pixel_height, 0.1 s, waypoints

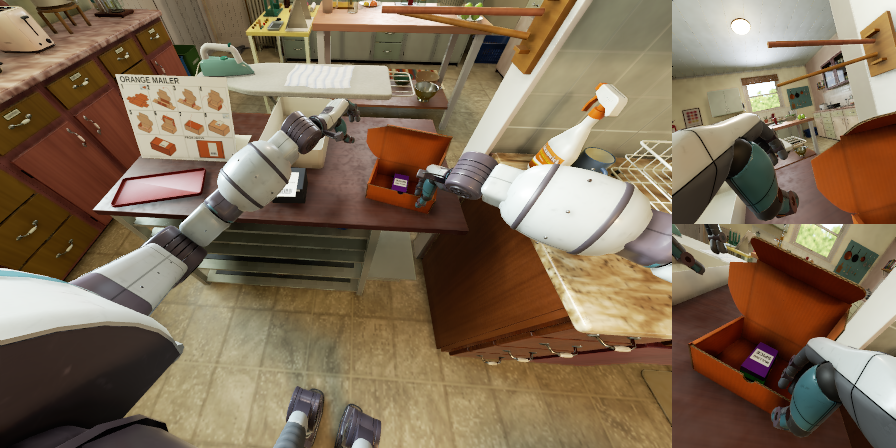R 283 564 505, -15 99 5, 29 -1 96, 31, tips 21 32 153, 30 84 155, 6 84 154. L 58 446 720, 51 75 41, -17 56 -81, 54, tips 21 -21 153, 30 -95 155, 6 -96 154. Base. Head 18 55. Camera 625, 0 82 57, 100 0 0

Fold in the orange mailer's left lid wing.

R419196060500500500499t500500500i500501500m499500500 L358122176502496500499t500500500i500500500m500500500 E501499
